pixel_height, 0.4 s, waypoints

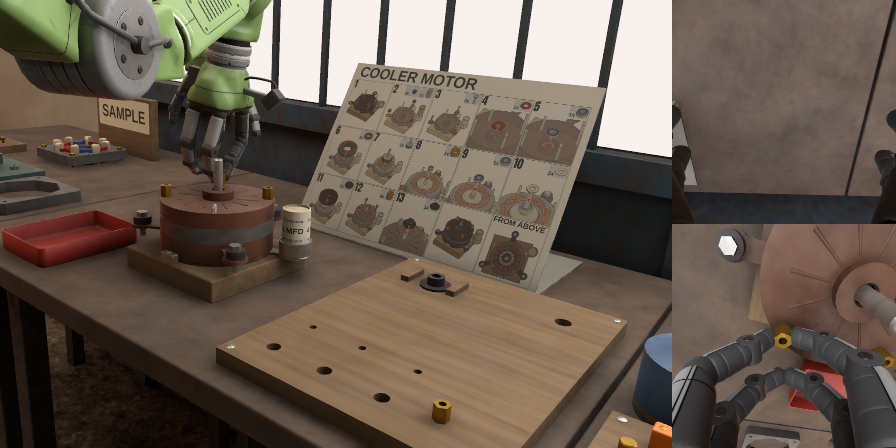R -167 204 877, -16 98 6, -36 0 -93, 8, tips 18 -12 146, 18 11 146, -18 5 145, -18 -5 145. L -206 182 1109, 1 100 0, -78 1 62, 126, tips 19 86 139, 18 -86 139, -18 -86 139, -18 86 139. Base. Camera 307, 2 30 95, 100 -6 0

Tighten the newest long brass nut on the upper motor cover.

R218167103501610500492t500514494i500480491m500483492r500517492 L213126125500500501500t500501500i500499500m500501500r500500500 B500500500
